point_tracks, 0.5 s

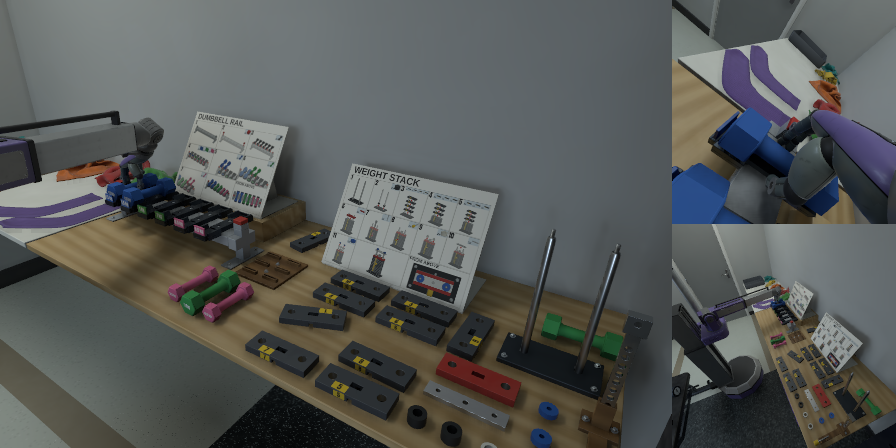R -683 -123 1486, -2 92 39, -84 -23 49, 44, tips 15 18 122, 24 77 123, 7 77 123, -9 31 76, -17 31 67. Base. Camera 630, 2 -91 -41
0: (126.7, 151.6, 1.438)
1: (138.7, 188.3, 1.470)
2: (127.0, 184.8, 1.502)
3: (0.015, 0.018, 0.122)
4: (0.024, 0.077, 0.123)
5: (0.007, 0.077, 0.123)
6: (-0.009, 0.031, 0.076)
7: (-0.017, 0.031, 0.067)
base: (0.000, 0.000, 0.000)

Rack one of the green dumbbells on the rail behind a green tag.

0: (126.3, 148.1, 1.433)
1: (138.1, 185.0, 1.465)
2: (126.8, 181.6, 1.496)
3: (0.015, 0.019, 0.122)
4: (0.024, 0.076, 0.123)
6: (-0.009, 0.031, 0.078)
7: (-0.018, 0.032, 0.071)
